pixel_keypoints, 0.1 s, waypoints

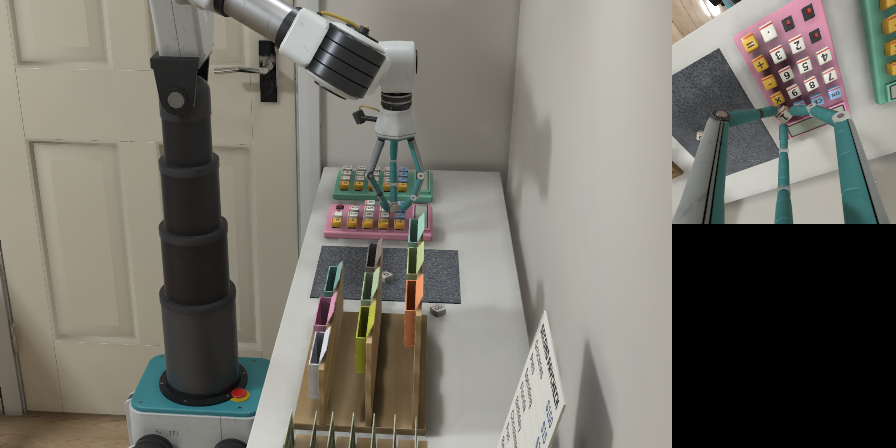R 117 -41 1986, 1 91 41, 86 -21 46, 22, tips 0 -17 199, 14 8 200, -16 9 199. Base. Camera 853, 0 -91 -41

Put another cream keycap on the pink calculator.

R524365537517447540530446533t500502500i497498499m504498499 B500500500
